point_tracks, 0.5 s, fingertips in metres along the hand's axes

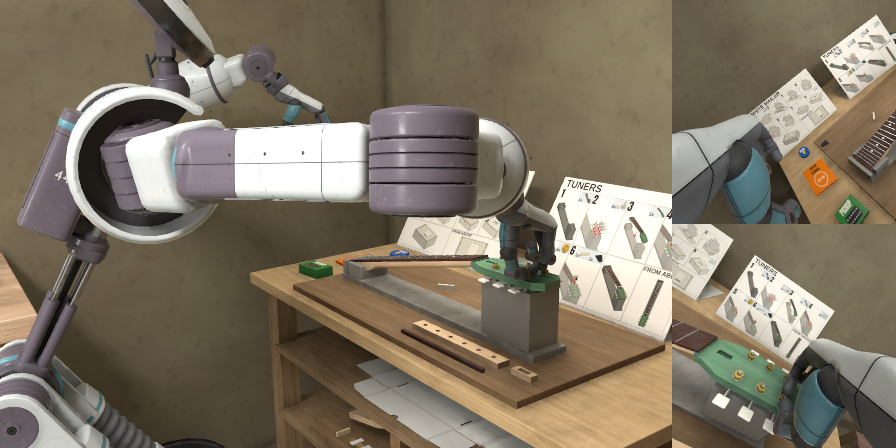R 356 98 1274, 9 96 26, 87 -20 45, 0, tips 25 44 133, 28 72 136, 9 54 81. L -74 -215 1881, 4 97 23, -94 12 -33, 42, tips 22 -16 147, 21 -101 148, 9 -55 93. Base. Camera 566, -4 -97 -23
0: (527.3, 213.4, 1.243)
1: (524.3, 277.5, 1.270)
2: (532.4, 275.0, 1.279)
3 thumb: (0.025, 0.044, 0.133)
4 index: (0.028, 0.072, 0.136)
5 middle: (0.009, 0.054, 0.081)
10: (305.3, 99.2, 1.854)
11: (296.9, 144.9, 1.871)
12: (318.3, 143.1, 1.891)
13 thumb: (0.022, -0.016, 0.147)
14 index: (0.021, -0.101, 0.148)
15 middle: (0.009, -0.055, 0.093)
base: (0.000, 0.000, 0.000)

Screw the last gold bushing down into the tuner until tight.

0: (523.7, 212.9, 1.252)
1: (521.2, 276.6, 1.279)
2: (532.3, 276.8, 1.270)
3 thumb: (0.025, 0.051, 0.131)
4 index: (0.028, 0.066, 0.133)
5 middle: (0.009, 0.056, 0.079)
10: (305.5, 99.4, 1.854)
11: (297.0, 145.0, 1.871)
12: (318.5, 143.2, 1.891)
13 thumb: (0.021, -0.016, 0.147)
15 middle: (0.009, -0.055, 0.092)
